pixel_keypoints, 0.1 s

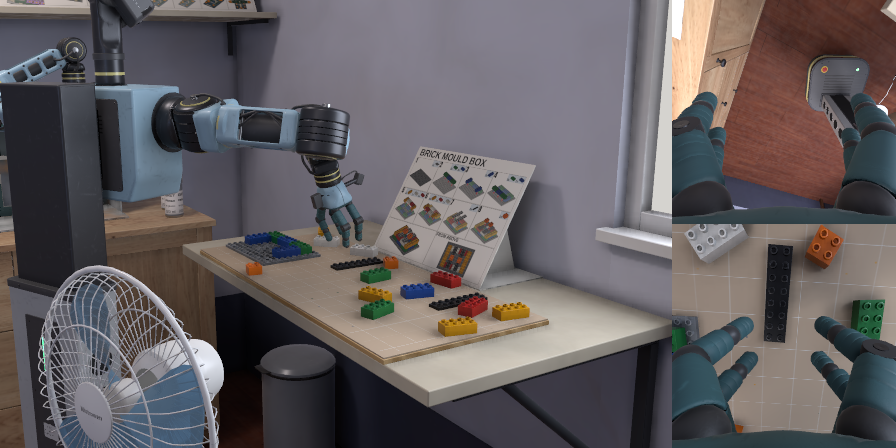R 17 27 1799, 24 90 38, 56 19 -80, 52, tips 19 -34 131, 19 34 131, -19 34 131, -19 -34 131. L -694 -242 2080, 1 98 22, 83 11 -54, 112, tips 19 66 131, 19 -66 131, -19 -66 131, -19 66 131. Base. Camera 510, -1 -98 -22

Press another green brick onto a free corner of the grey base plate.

R513460464519522471541532466i500500500m500500500r500500500 L240298500259367500228363500 B500500500
